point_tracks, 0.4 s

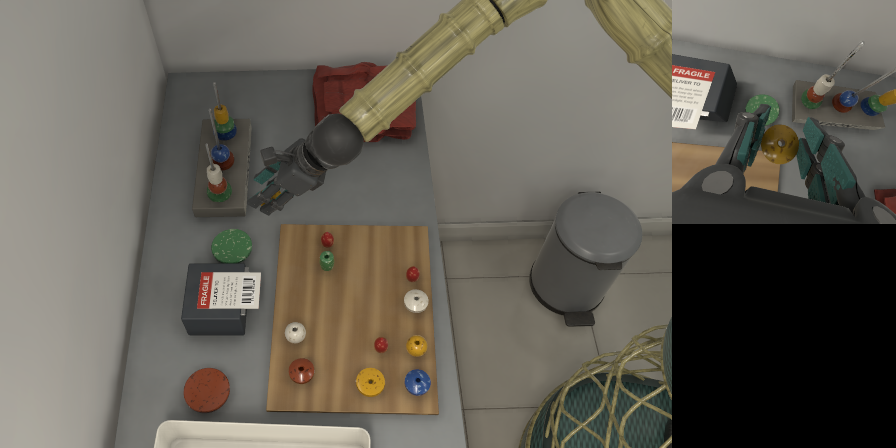R -135 -61 1332, -60 35 72, 17 -83 54, 45. Base. Camera 1234, -1 -55 -84
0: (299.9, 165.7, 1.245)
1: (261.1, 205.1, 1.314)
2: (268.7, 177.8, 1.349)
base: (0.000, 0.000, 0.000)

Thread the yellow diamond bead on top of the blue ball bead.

0: (271.8, 120.4, 1.238)
1: (234.3, 159.4, 1.311)
2: (243.5, 135.7, 1.342)
